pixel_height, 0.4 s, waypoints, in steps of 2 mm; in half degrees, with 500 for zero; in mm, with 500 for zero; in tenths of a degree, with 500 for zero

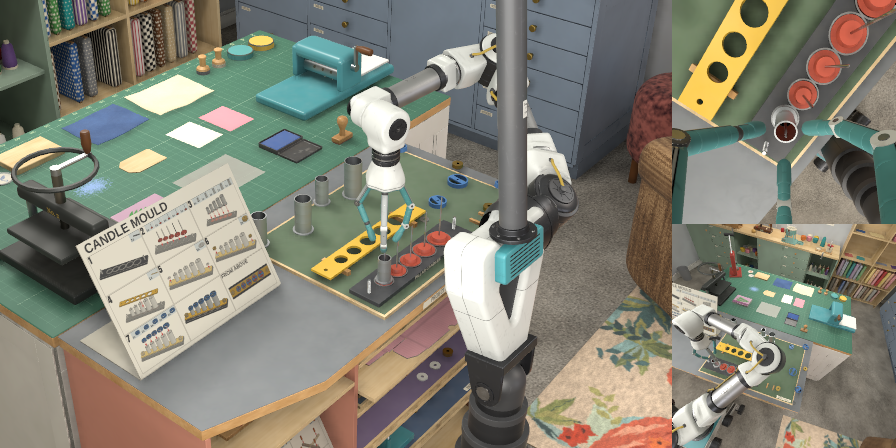R 113 1285 1880, 1 100 0, 83 -1 -56, 42, tips 0 -28 199, 24 14 199, -23 14 199. Base. Camera 2275, 0 55 83, 100 -1 0

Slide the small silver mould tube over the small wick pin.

R367208510500490500511t500495500i505503500m495503500 B500500500
